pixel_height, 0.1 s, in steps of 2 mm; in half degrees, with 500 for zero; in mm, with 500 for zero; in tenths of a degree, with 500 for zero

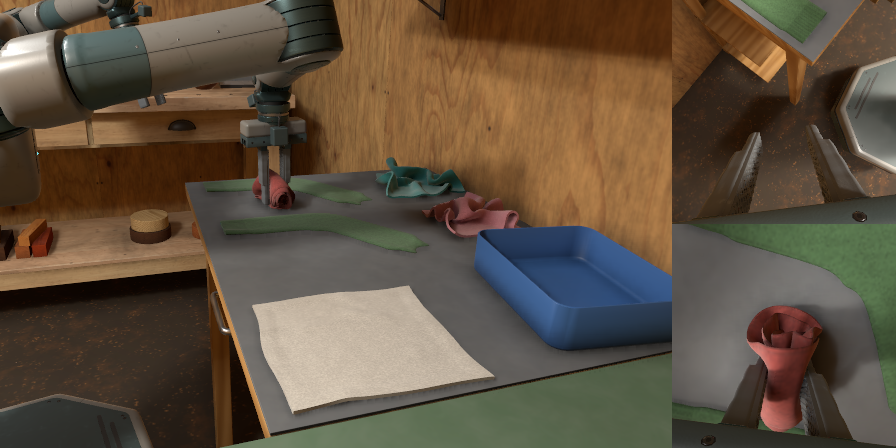R -119 386 1177, 1 100 1, 91 -1 42, 30. L -448 233 1442, 31 94 -15, -42 0 -91, 48. Base. Camera 1203, 1 35 94, 100 -3 0

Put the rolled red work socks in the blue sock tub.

R274188418500501499499 L151100485 B500500500
